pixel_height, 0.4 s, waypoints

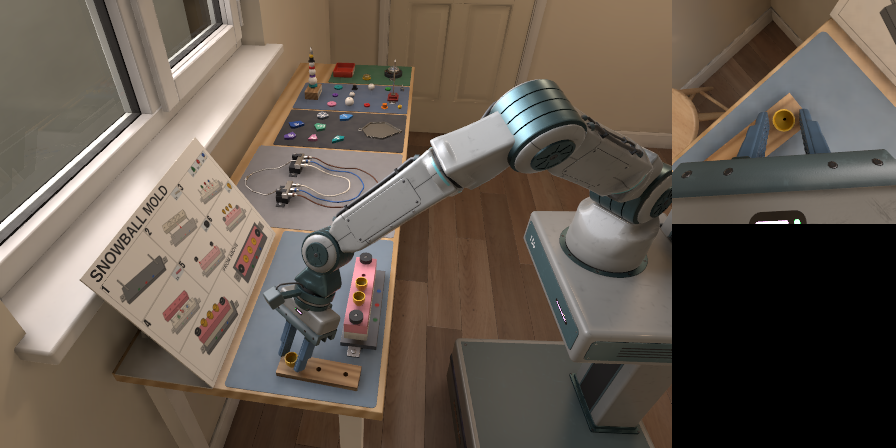R -97 706 468, -32 90 -31, -69 0 72, 34. Base. Camera 740, -2 64 76, 100 3 0

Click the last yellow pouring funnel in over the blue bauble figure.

R292356033500500500476 B500500500
